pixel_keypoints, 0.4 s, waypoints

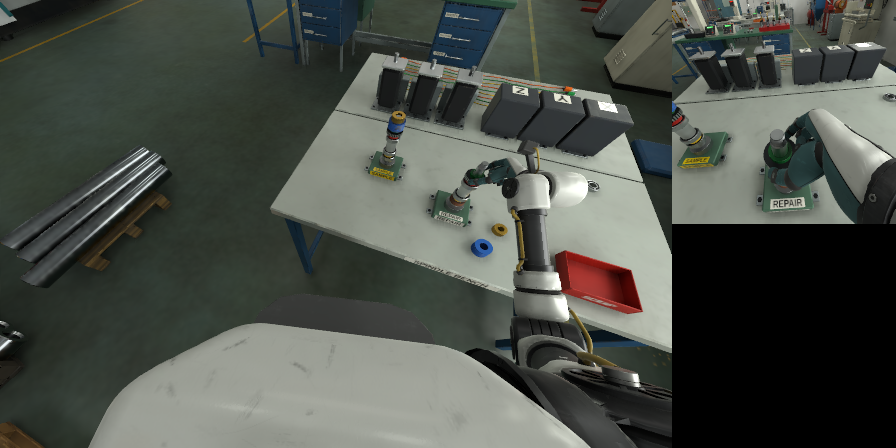R 427 -146 675, -48 2 88, 66 -65 38, 32, tips 15 14 124, 15 78 125, 6 44 67, -10 40 60, -21 40 54. Base. Camera 698, 0 -51 -86

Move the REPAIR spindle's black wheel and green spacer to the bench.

R697398454643421465648410458t502529494i503471493m500500496r500501497l500501497 B500500500
